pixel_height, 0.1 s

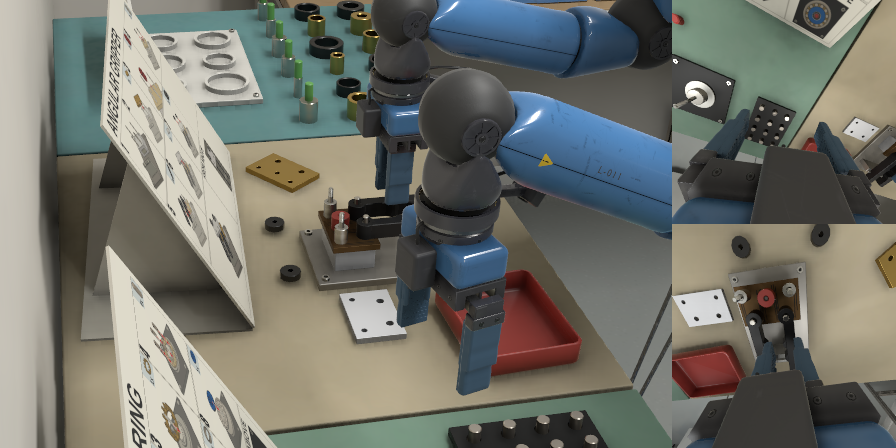R 93 677 1192, 0 100 0, -27 0 96, 28. L 116 607 789, 0 100 0, -45 0 89, 94. Base. Camera 770, 2 52 85, 100 -4 0

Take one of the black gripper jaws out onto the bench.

R391195074500506500500 L441343162 B500500500
